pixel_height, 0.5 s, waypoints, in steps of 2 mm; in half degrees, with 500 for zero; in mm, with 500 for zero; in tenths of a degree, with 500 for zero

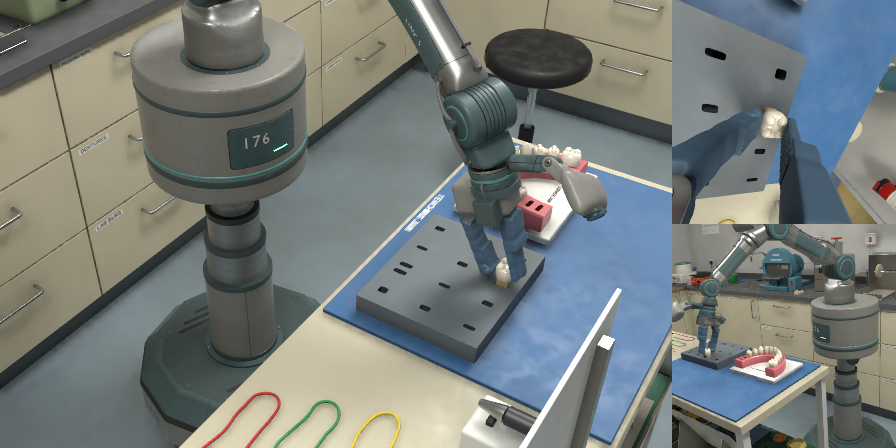R 257 816 949, 27 94 -18, 78 -33 -53, 28. Base. Camera 1767, 0 61 79, 100 0 0

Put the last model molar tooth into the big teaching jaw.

R521229504500483500491
